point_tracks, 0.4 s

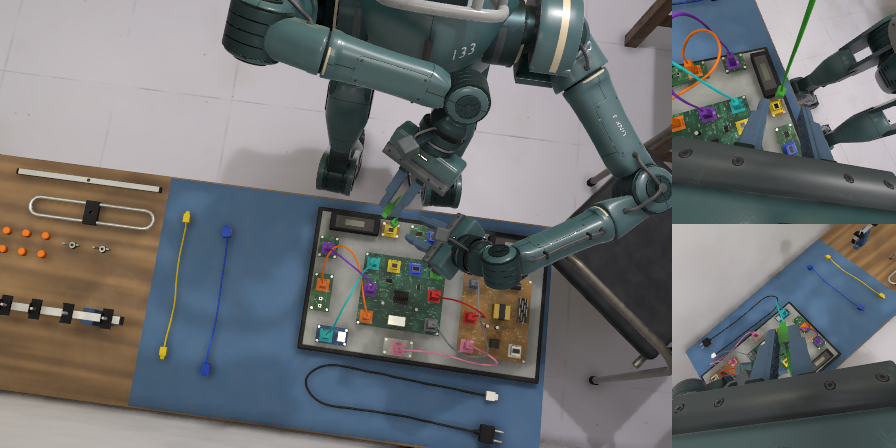R 88 -31 1043, -44 69 57, -78 -61 13, 13. L 158 13 1282, -56 -28 78, 62 -77 17, 34. Base. Camera 1420, 1 -21 -98
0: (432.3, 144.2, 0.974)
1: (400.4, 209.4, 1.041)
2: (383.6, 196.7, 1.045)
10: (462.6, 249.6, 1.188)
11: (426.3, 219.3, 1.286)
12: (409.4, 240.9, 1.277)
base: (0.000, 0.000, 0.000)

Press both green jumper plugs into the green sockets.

0: (432.4, 144.2, 0.974)
1: (397.1, 206.9, 1.041)
2: (386.9, 199.1, 1.044)
10: (451.4, 255.4, 1.202)
11: (420.3, 221.9, 1.300)
12: (400.7, 240.4, 1.290)
